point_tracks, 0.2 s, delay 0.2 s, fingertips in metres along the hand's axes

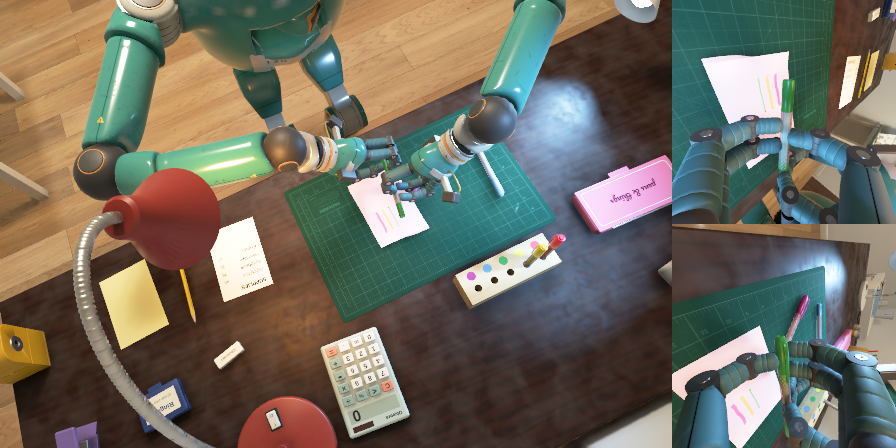R 104 -116 904, 80 3 60, 56 -42 -72, 5, tips 0 -13 128, 12 9 130, -12 10 130. L 109 -58 882, -56 43 71, -80 -6 -59, 4, tips 0 12 129, 12 -9 130, -12 -9 130. Base. Camera 1619, -11 -35 -93
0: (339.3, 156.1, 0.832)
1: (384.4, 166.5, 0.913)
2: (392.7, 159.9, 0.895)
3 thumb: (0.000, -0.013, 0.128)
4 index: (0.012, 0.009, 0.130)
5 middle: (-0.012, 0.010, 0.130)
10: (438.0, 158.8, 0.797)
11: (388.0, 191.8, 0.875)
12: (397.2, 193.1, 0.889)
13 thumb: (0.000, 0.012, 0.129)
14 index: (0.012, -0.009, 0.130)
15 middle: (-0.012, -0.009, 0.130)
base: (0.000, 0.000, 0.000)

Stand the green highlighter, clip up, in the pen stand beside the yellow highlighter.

0: (339.5, 159.7, 0.829)
1: (385.6, 169.6, 0.908)
2: (392.2, 164.4, 0.894)
3 thumb: (0.000, 0.003, 0.118)
4 index: (0.012, -0.006, 0.121)
5 middle: (-0.012, -0.005, 0.122)
10: (439.4, 166.8, 0.794)
11: (389.6, 198.5, 0.873)
12: (397.4, 199.6, 0.885)
13 thumb: (0.000, -0.004, 0.117)
14 index: (0.012, 0.004, 0.122)
15 middle: (-0.012, 0.005, 0.122)
